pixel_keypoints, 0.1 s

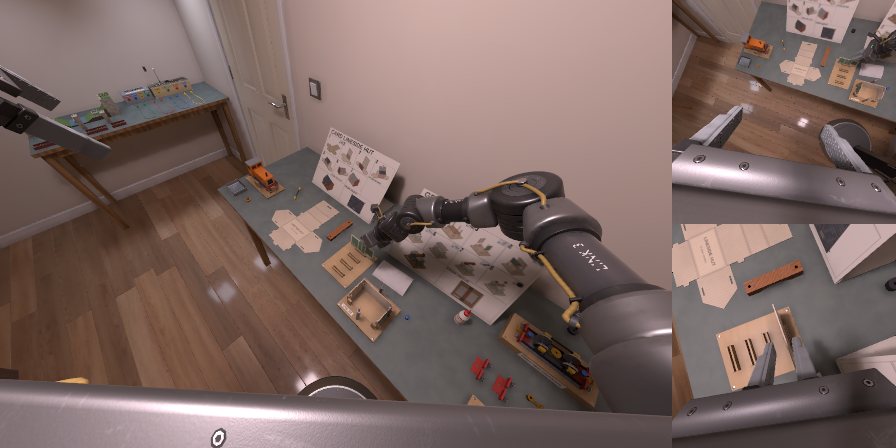R 117 61 851, -28 26 92, 82 -44 37, 24. L -353 -133 297, 8 16 98, 76 62 -16, 110. Base. Camera 805, 0 -65 -76

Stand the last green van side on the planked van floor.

R545512517525528510533518513 L097212501 B500500500
